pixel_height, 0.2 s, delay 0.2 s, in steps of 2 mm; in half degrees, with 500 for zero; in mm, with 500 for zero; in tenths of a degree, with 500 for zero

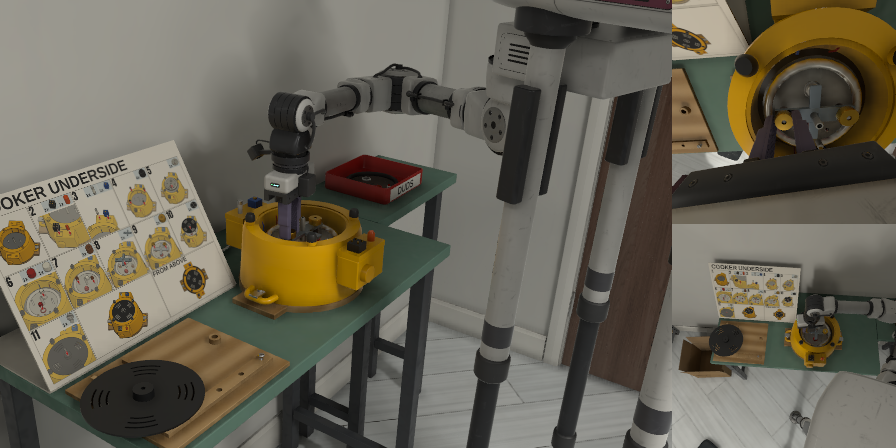R -65 560 1230, 0 100 0, 41 0 91, 23. Base. Camera 1447, 2 41 91, 100 -4 0

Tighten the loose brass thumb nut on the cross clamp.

R288228444500614500477 B500500500
